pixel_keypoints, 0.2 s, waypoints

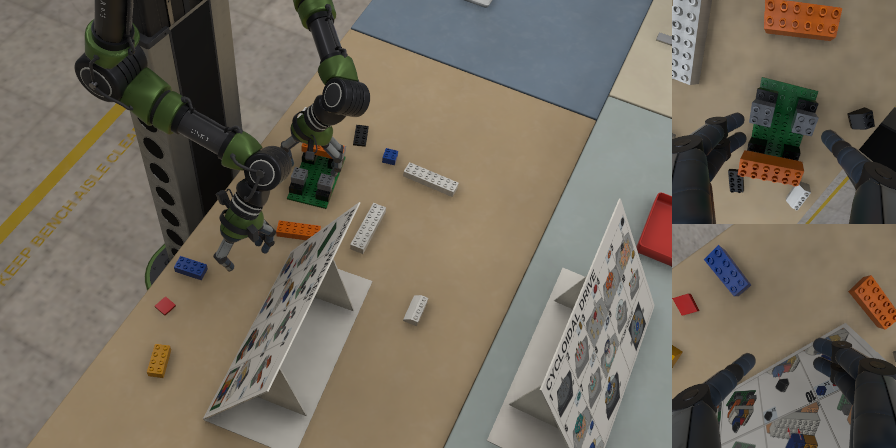R -184 62 1697, -2 58 82, 77 -51 38, 63, tips 0 -40 145, 12 40 146, -12 40 146. L -53 -134 1866, -2 58 81, -99 -12 7, 83, tips 0 50 145, 12 -51 147, -12 -49 147. Base. Camera 1536, 2 -58 -82

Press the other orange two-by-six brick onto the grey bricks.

R405493500392561499427527501t500500500m500500500 L475359503456408503495415503t500495500i500511500m500510500 B500500500
